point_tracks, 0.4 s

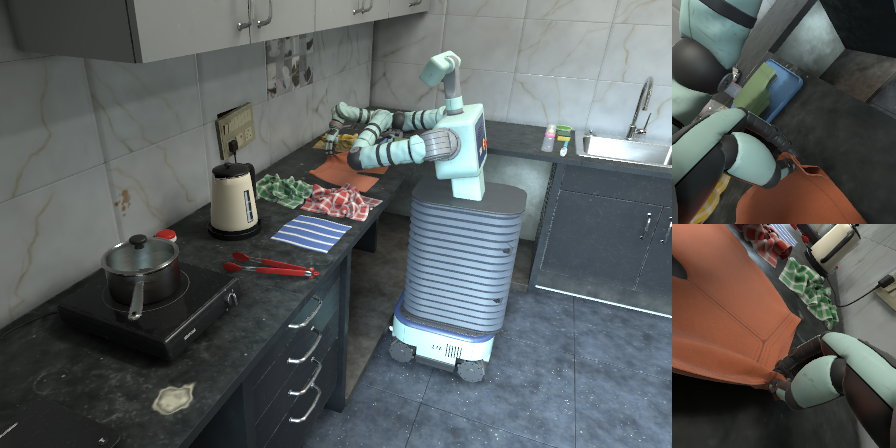R -21 -328 2284, -2 89 45, -53 37 -77, 0, tips 15 38 102, 20 48 105, 4 46 104. L 241 -325 2229, -3 89 45, -42 40 -82, 0, tips 10 -38 102, 19 -44 104, 3 -47 105. Base. Camera 1597, 2 -89 -45
0: (331.0, 127.6, 2.230)
1: (331.7, 152.2, 2.291)
2: (329.4, 153.4, 2.276)
3: (0.015, 0.038, 0.102)
4: (0.020, 0.048, 0.105)
5: (0.004, 0.046, 0.104)
10: (389.9, 125.9, 2.175)
11: (387.1, 152.3, 2.221)
12: (388.6, 151.1, 2.237)
13: (0.010, -0.038, 0.102)
14: (0.019, -0.044, 0.104)
15: (0.003, -0.047, 0.105)
base: (0.000, 0.000, 0.000)

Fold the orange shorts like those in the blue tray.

0: (329.4, 124.7, 2.208)
1: (330.2, 149.7, 2.269)
2: (327.8, 150.8, 2.254)
3: (0.017, 0.060, 0.090)
4: (0.016, 0.029, 0.096)
5: (0.004, 0.039, 0.100)
10: (387.9, 120.5, 2.133)
11: (385.3, 147.6, 2.180)
12: (386.7, 146.3, 2.196)
13: (0.016, -0.059, 0.090)
14: (0.016, -0.028, 0.096)
15: (0.004, -0.038, 0.100)
